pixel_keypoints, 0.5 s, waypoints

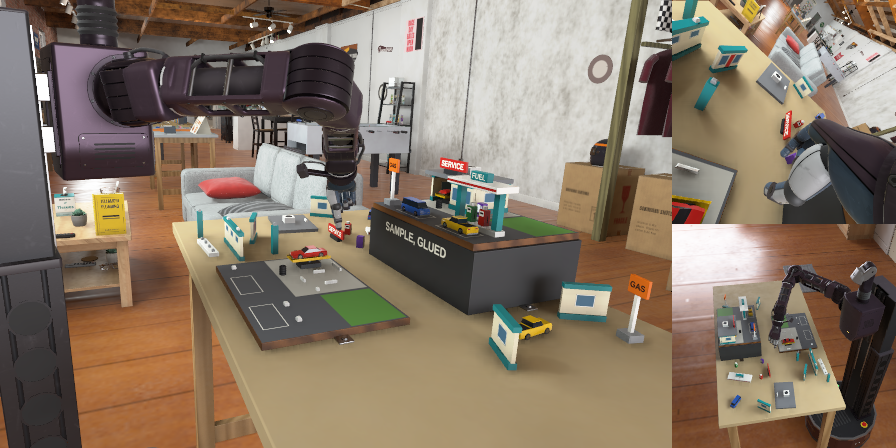R 3 -5 1046, 8 96 25, -8 -24 97, 23, tips 12 15 104, 13 64 106, 5 36 62, -8 34 55, -17 33 50. Base. Camera 1187, 3 -97 -25

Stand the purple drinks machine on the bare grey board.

R514414593521491582526484584t500500500i500500500m500500500r500500499l500500500
